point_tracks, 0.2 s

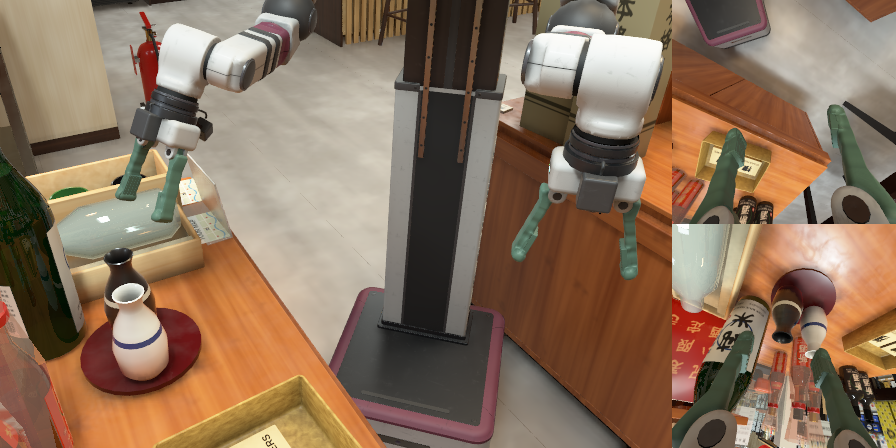R -264 -32 858, -33 93 16, 75 36 -55, 72. L 264 36 689, 0 83 55, 96 16 -24, 100. Camera 1307, 0 -83 -55
0: (169.3, 117.0, 0.838)
1: (125.6, 188.8, 0.883)
2: (164.0, 211.6, 0.832)
10: (597.6, 159.2, 0.622)
11: (630.2, 264.5, 0.675)
12: (516.9, 246.2, 0.703)

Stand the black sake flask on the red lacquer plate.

0: (186.0, 92.3, 0.846)
1: (141.9, 164.7, 0.891)
2: (180.9, 185.9, 0.840)
10: (597.7, 159.0, 0.623)
11: (630.3, 264.4, 0.675)
12: (517.0, 246.1, 0.703)
